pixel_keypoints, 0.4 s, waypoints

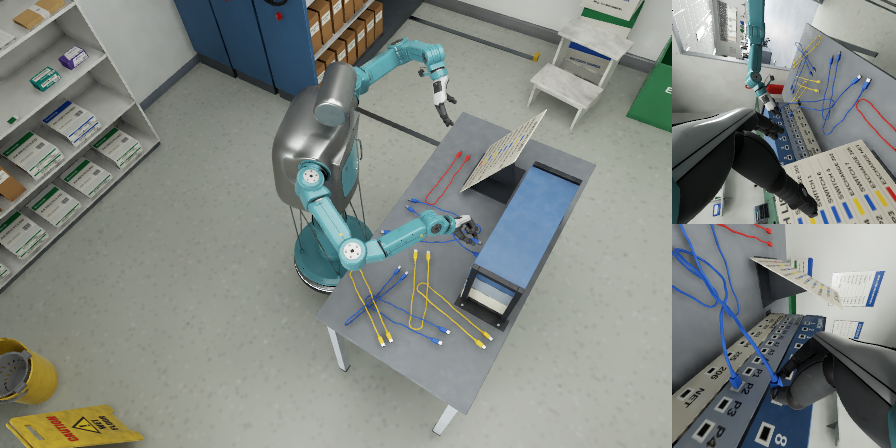R 492 54 1688, 64 68 34, 57 -73 38, 4, tips 13 32 124, 16 56 126, 7 45 62. L 440 -426 1802, 65 54 54, 30 -83 47, 96, tips 15 12 123, 21 -106 124, 4 -106 125. Base. Camera 2526, -9 -52 -85

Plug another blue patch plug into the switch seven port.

R620487495636524501638519498t502515495i503485495m500499501 B500499500
